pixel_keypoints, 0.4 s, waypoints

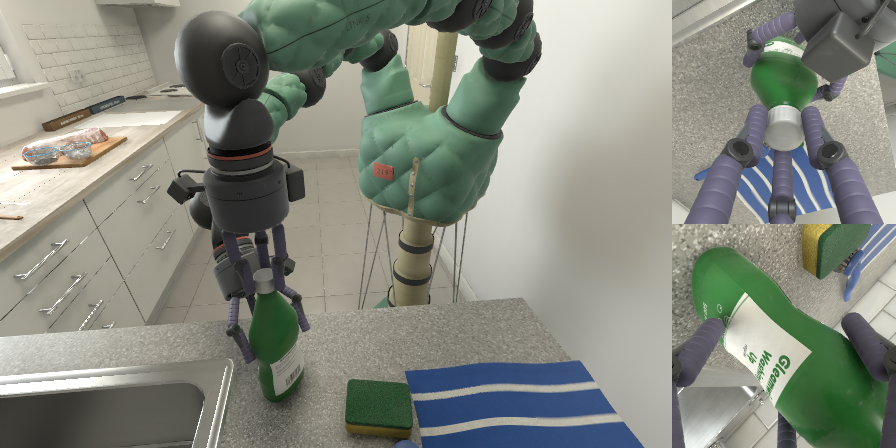R -91 182 482, 46 86 -20, 88 -47 -1, 88. L -91 67 405, 3 85 53, -14 -52 84, 29. Camera 1400, -3 -85 -53

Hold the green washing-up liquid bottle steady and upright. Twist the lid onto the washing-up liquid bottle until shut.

R408572500411701499469654500 L413457510431574480427589541
